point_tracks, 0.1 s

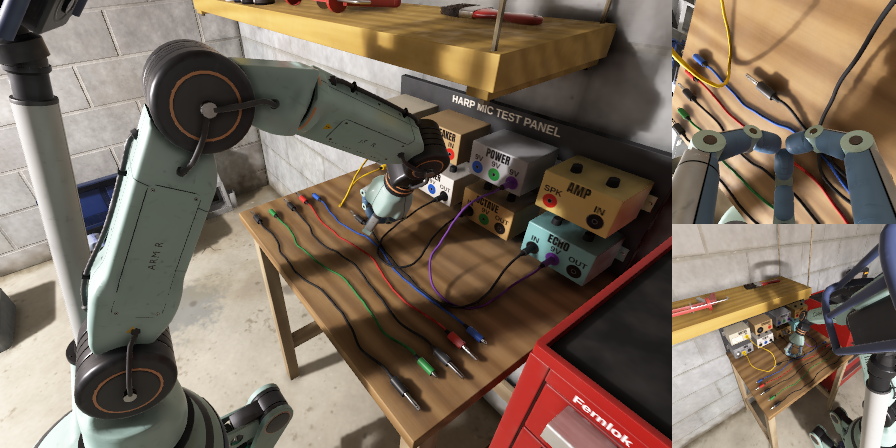R 80 -7 809, -23 44 87, 49 82 -29, 6, tips 0 -12 133, 9 5 133, -9 5 133. Base. Camera 535, -6 -80 -60
0: (391.4, 191.4, 0.705)
1: (368.6, 214.9, 0.813)
2: (374.7, 224.5, 0.805)
3: (0.000, -0.012, 0.133)
4: (0.009, 0.005, 0.133)
5: (-0.009, 0.005, 0.133)
base: (0.000, 0.000, 0.000)

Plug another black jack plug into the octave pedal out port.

0: (388.5, 189.5, 0.713)
1: (366.0, 214.2, 0.819)
2: (372.9, 222.3, 0.813)
3: (0.000, -0.011, 0.133)
4: (0.008, 0.005, 0.133)
5: (-0.009, 0.005, 0.132)
